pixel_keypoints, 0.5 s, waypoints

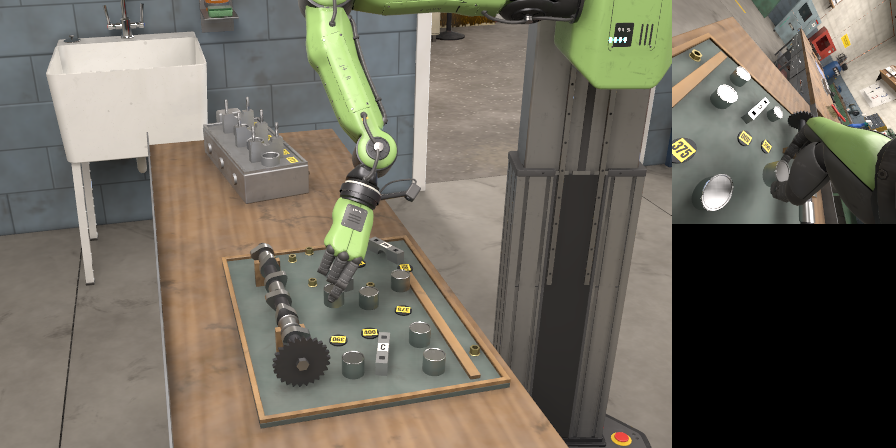R -2 101 1258, -34 83 44, -10 43 -90, 15, tips 15 26 124, 15 68 125, 6 45 63, -10 43 56. Base. Camera 1562, -1 -90 -43

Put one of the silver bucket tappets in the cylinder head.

R525379453497478450496486461t502516496i502485496m500500500r500500500 B500500500
